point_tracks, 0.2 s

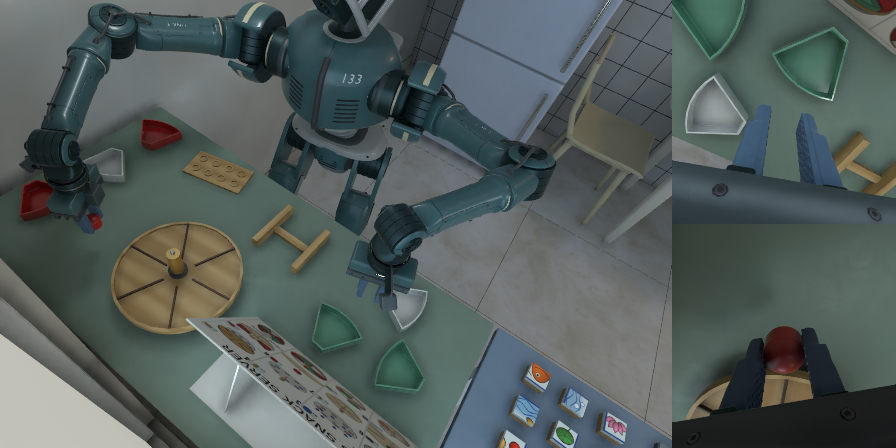R -518 -6 872, -15 59 79, 8 -79 61, 31. L 65 131 782, -15 59 79, -95 -31 5, 24. Base. Camera 870, 14 -59 -79
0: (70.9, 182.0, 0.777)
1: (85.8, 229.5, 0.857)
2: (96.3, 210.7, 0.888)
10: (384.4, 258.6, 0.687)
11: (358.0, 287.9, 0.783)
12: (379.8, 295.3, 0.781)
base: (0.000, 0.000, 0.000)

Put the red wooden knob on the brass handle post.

0: (92.1, 184.2, 0.750)
1: (109.0, 226.9, 0.839)
2: (112.9, 219.2, 0.851)
10: (384.4, 258.7, 0.687)
11: (358.1, 287.9, 0.783)
12: (379.8, 295.3, 0.781)
